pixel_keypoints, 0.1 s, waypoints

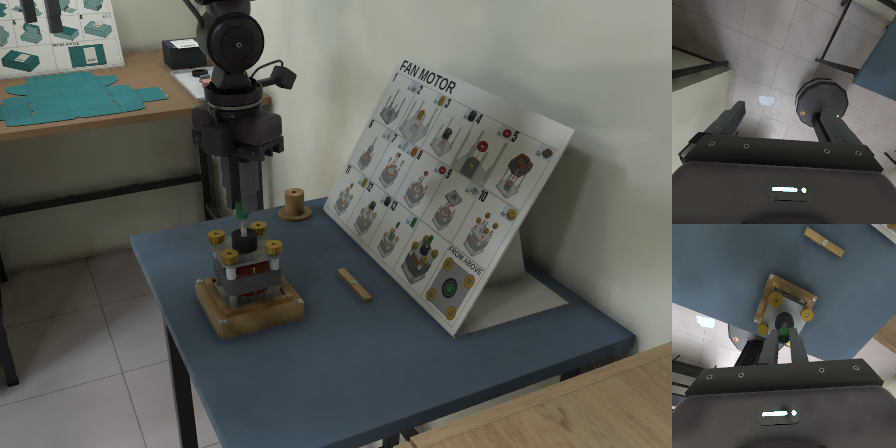R -122 -30 896, 0 89 46, 82 26 -51, 15. L -515 -357 1213, 0 89 45, 66 34 -67, 110. Base. Camera 546, 0 -89 -46

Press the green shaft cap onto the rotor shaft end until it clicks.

R399331500399461496412467504 L194113500222204500195188500 B500500500
